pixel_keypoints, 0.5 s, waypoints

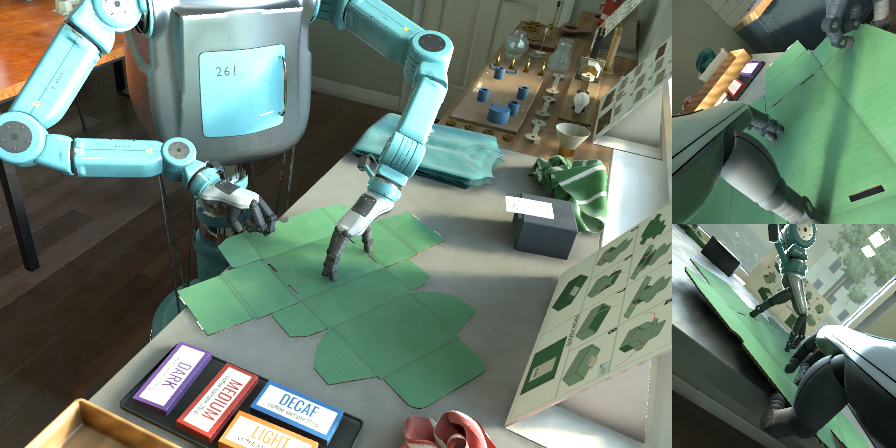R -153 29 1157, 34 89 31, 80 -10 -59, 18, tips 17 24 107, 17 70 107, 6 44 74. L 25 68 1116, -9 84 53, 65 -36 67, 96, tips 15 12 123, 21 -106 124, 4 -106 126. Base. Camera 688, 8 -83 -55

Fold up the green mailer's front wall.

R409416460424503462436502464t500501500i500500500m499500500 L518478506530538505494574513t500501500i500500500m500510501 B500500500
